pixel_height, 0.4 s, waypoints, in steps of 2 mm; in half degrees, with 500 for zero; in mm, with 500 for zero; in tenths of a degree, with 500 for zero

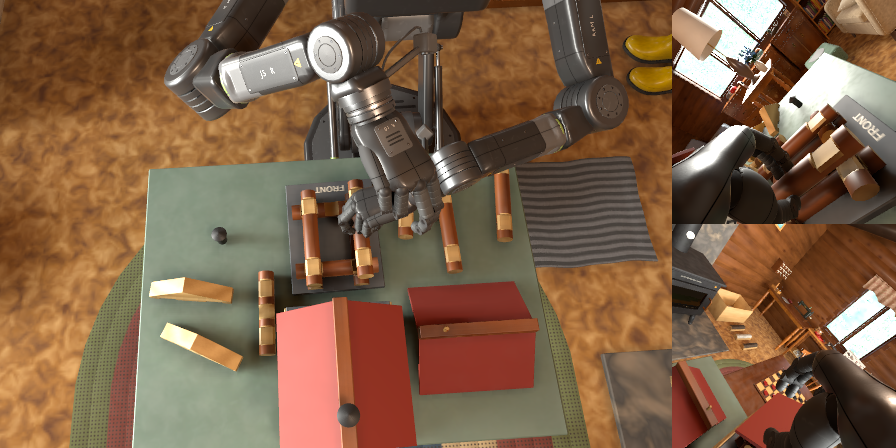R 98 686 286, 10 94 -33, 51 -33 -80, 42, tips 15 18 124, 24 75 125, 7 75 125, -10 40 66, -21 39 59. L 51 987 374, -22 95 -23, 96 25 9, 23, tips 15 -27 124, 24 -66 125, 6 -66 125, -10 -43 56, -22 -42 51. Base. Camera 1850, 0 93 36, 100 0 0

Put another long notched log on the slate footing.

R408206582500500500499t500499500i500500500m500500500r500500500l500500500 L357227428500500500485t502482495i499509497m499507497r500501500l501500500 B500500500
